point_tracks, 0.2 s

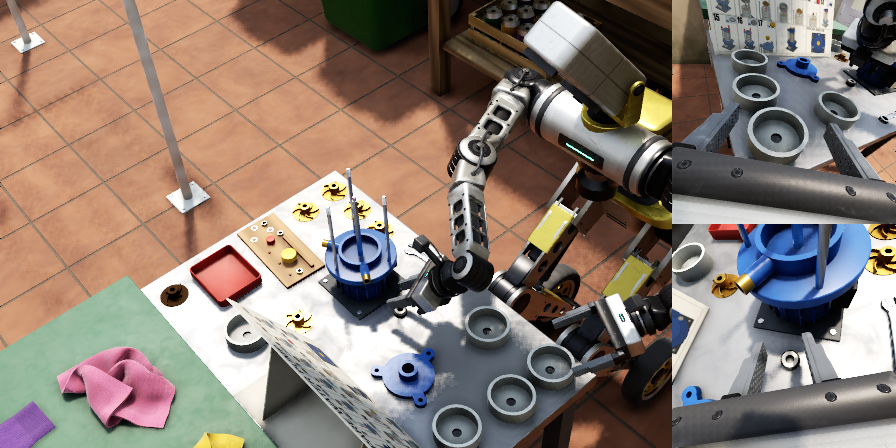R 127 140 1771, -58 26 77, 48 -66 58, 42. L 430 225 1632, -90 39 20, -15 -70 70, 100. Base. Camera 1438, -10 -69 -71
0: (439.0, 280.7, 1.679)
1: (391.8, 304.2, 1.753)
2: (405.3, 282.1, 1.789)
10: (630.9, 321.0, 1.609)
11: (557.5, 319.8, 1.674)
12: (579.3, 371.6, 1.590)
base: (0.000, 0.000, 0.000)

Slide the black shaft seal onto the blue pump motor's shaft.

0: (439.6, 282.2, 1.685)
1: (392.4, 306.4, 1.758)
2: (405.1, 284.1, 1.795)
